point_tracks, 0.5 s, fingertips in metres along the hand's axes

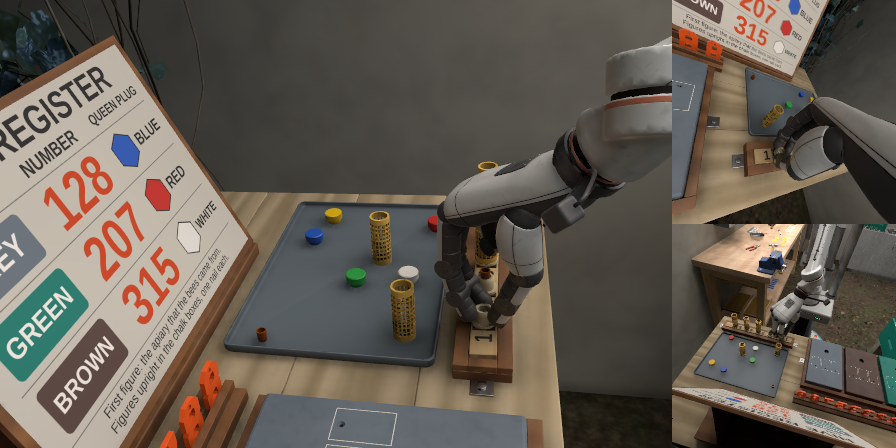R 161 87 716, 8 84 53, -69 -34 64, 6, tips 21 54 176, 35 82 178, 9 82 177, -14 61 79, -31 60 72. Camera 498, -9 -86 -50
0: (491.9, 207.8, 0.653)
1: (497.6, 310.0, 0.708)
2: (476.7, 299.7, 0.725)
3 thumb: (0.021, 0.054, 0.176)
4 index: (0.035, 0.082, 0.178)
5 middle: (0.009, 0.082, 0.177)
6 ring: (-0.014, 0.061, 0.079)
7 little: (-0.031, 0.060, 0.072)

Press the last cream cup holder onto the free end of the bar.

0: (491.4, 208.4, 0.653)
1: (494.5, 309.4, 0.710)
2: (478.7, 301.6, 0.723)
3 thumb: (0.024, 0.082, 0.165)
4 index: (0.031, 0.068, 0.173)
5 middle: (0.008, 0.069, 0.171)
6 ring: (-0.014, 0.061, 0.080)
